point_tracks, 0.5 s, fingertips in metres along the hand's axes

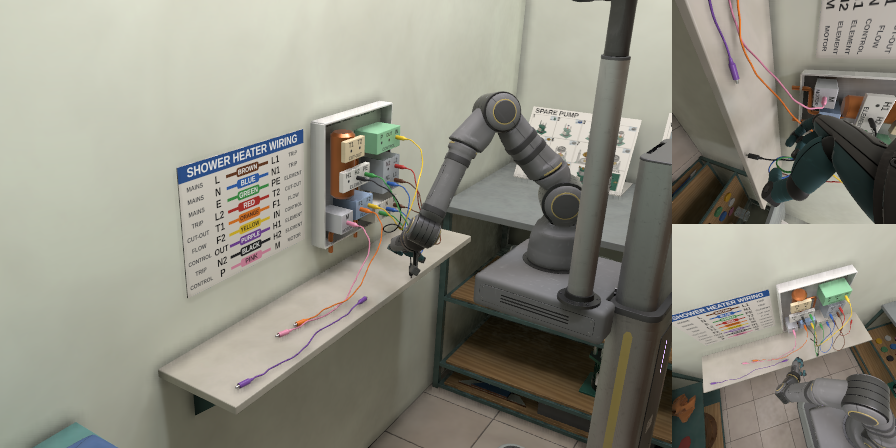R 188 85 1731, 43 46 78, -77 -26 58, 22, tips 14 15 90, 13 64 91, 5 37 62. Base. Camera 835, 1 -93 -37
0: (392.1, 235.7, 1.637)
1: (416.1, 259.0, 1.719)
2: (402.2, 254.2, 1.743)
3 thumb: (0.014, 0.015, 0.090)
4 index: (0.013, 0.064, 0.091)
5 middle: (0.005, 0.037, 0.062)
base: (0.000, 0.000, 0.000)

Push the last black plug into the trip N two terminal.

0: (394.5, 263.1, 1.676)
1: (413.0, 272.0, 1.779)
2: (397.6, 269.3, 1.794)
